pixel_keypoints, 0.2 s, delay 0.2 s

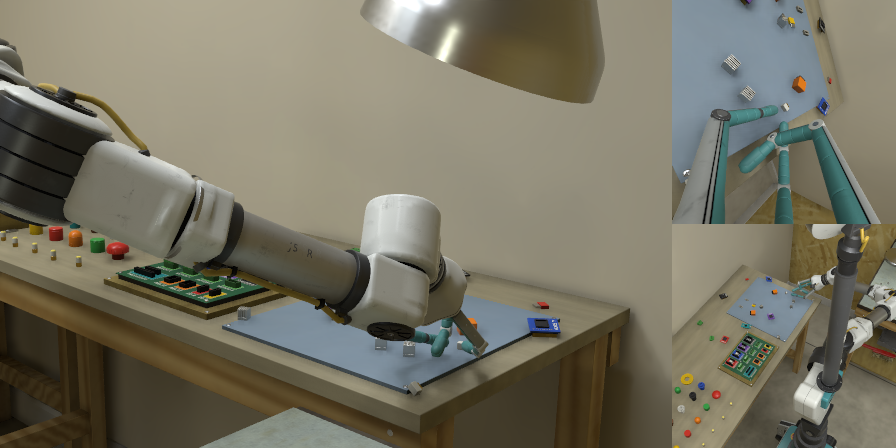R 155 144 1146, 31 45 84, 92 -36 -15, 39, tips 0 -17 199, -38 -22 123, -15 8 199. Base. Camera 418, 2 -98 -22

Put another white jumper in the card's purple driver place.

R604615519600678517646654516t500500500i500500500m501499500 B500500500
